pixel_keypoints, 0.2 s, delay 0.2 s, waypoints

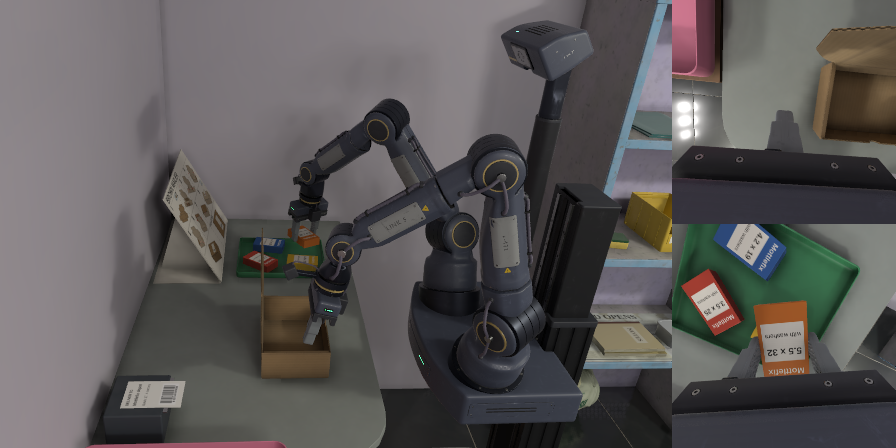R -98 33 1788, -17 82 54, 81 -20 55, 55. L -55 232 1199, -32 87 38, -11 -43 89, 0. Base. Camera 908, 7 -90 -43

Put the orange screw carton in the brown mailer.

R473487440458544439472534442 L491595500472662500473671500 B500500500
